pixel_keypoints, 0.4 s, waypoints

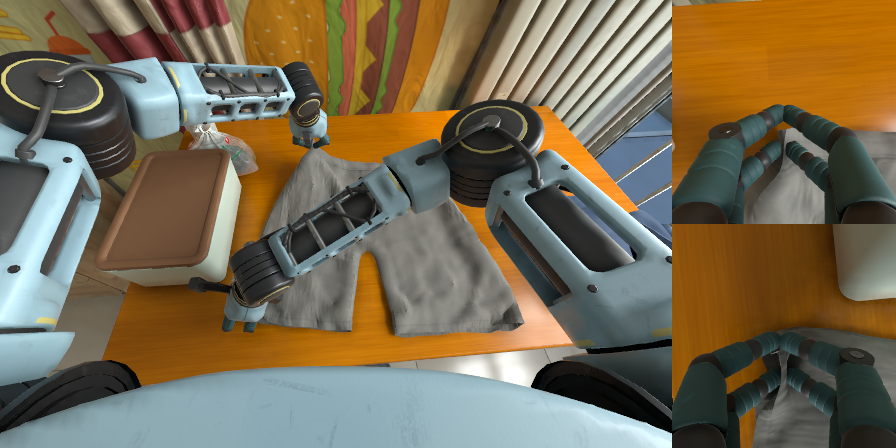R -190 166 503, -42 47 78, 3 -85 52, 0, tips 19 -10 126, 19 4 124, -19 9 126, -19 -8 126. L -62 -226 661, 0 3 100, 100 1 -1, 0, tips 19 4 131, 19 -5 132, -19 -9 131, -19 8 130. Base. Head 0 58. Camera 534, 0 -53 -85

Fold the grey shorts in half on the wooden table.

R415595505405626504407611504t500503501i500498502m500493500r500506500 L470340498t500476485i500536473m500533478r500470480 B500500500
